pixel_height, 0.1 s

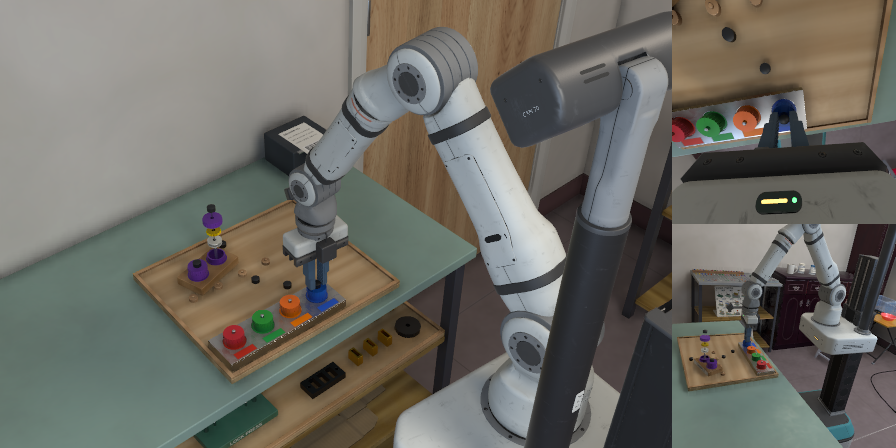R -32 1093 1195, 0 100 0, 83 0 56, 15. Base. Camera 1161, 0 63 78, 100 0 0

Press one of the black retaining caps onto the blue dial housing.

R315280066500500500511
